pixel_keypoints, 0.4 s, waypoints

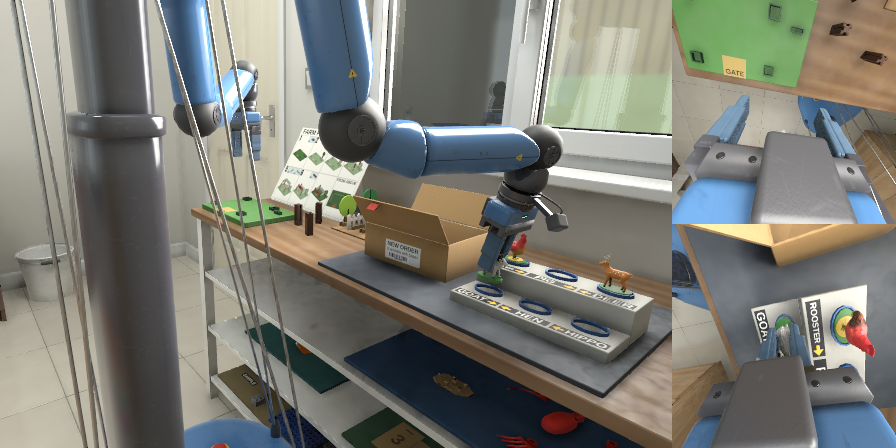R 288 69 848, -19 87 46, 79 -14 60, 18. L -263 -203 1330, -2 96 27, 64 22 -74, 94. Base. Camera 372, 3 -96 -26

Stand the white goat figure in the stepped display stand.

R675479503648566503657560500 L409332500 B500500500
